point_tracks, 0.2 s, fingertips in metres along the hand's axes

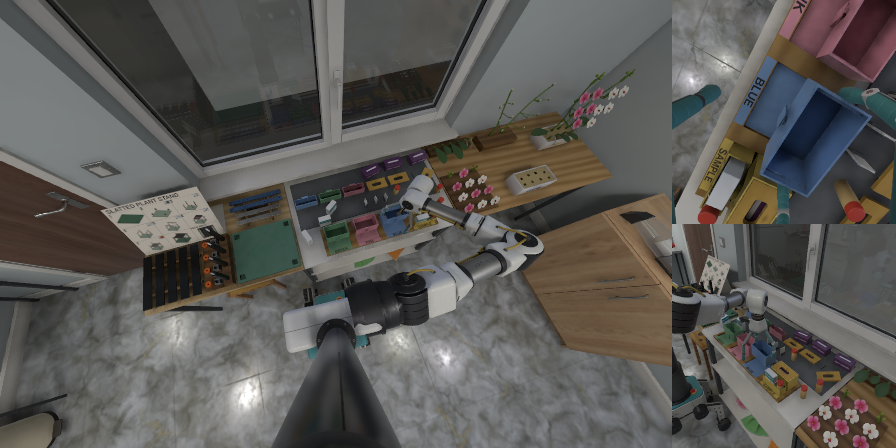R 319 -33 1146, -4 38 92, -29 -89 35, 143, tips 0 -84 199, 66 36 199, -66 37 199. Base. Camera 1929, -1 -36 -93
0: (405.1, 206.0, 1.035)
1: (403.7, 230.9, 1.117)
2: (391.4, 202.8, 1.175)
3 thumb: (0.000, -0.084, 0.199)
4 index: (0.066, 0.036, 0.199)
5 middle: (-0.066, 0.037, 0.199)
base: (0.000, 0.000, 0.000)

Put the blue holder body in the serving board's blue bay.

0: (404.2, 207.7, 1.051)
1: (402.2, 230.8, 1.137)
2: (391.3, 205.6, 1.188)
4 index: (0.044, 0.032, 0.201)
5 middle: (-0.044, 0.033, 0.201)
